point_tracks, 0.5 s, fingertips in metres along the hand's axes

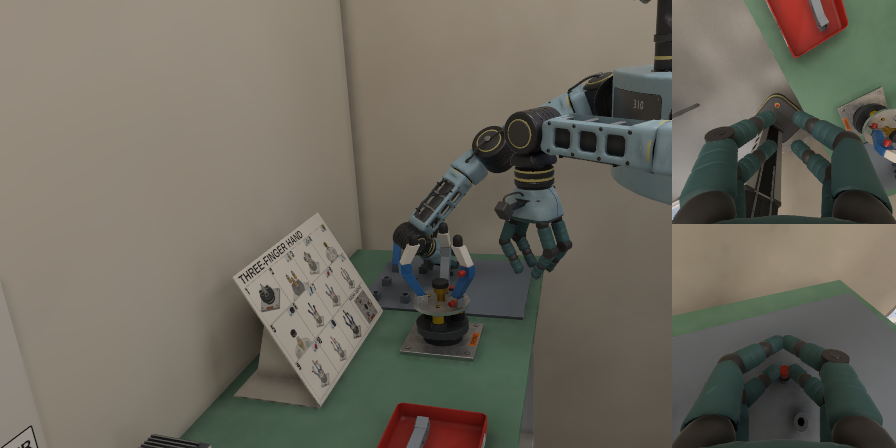R 322 98 1688, 61 27 75, 75 11 -65, 0, tips 19 -6 130, 19 4 130, -19 12 131, -19 -11 131. L 324 66 986, 10 95 30, -62 -17 76, 17, tips 19 17 131, 19 -16 131, -19 -16 131, -19 16 131. Base. Camera 674, -10 -95 -29
0: (428.7, 247.6, 1.599)
1: (446.7, 257.5, 1.695)
2: (453.0, 258.5, 1.681)
3 thumb: (0.019, -0.006, 0.130)
4 index: (0.019, 0.004, 0.130)
5 middle: (-0.019, 0.012, 0.131)
6 ring: (-0.019, -0.011, 0.131)
10: (533.1, 192.7, 0.951)
11: (523.4, 261.0, 1.000)
12: (542.9, 266.0, 0.972)
13 thumb: (0.019, 0.017, 0.131)
14 index: (0.019, -0.016, 0.131)
15 middle: (-0.019, -0.016, 0.131)
16 ring: (-0.019, 0.016, 0.131)
base: (0.000, 0.000, 0.000)

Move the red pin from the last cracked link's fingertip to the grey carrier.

0: (428.7, 247.6, 1.599)
1: (442.3, 256.7, 1.704)
2: (457.5, 259.3, 1.672)
3 thumb: (0.019, -0.022, 0.131)
4 index: (0.019, 0.022, 0.131)
5 middle: (-0.019, 0.024, 0.132)
6 ring: (-0.019, -0.024, 0.131)
10: (533.0, 192.7, 0.951)
11: (523.4, 260.9, 1.000)
12: (542.9, 266.0, 0.972)
15 middle: (-0.019, -0.017, 0.131)
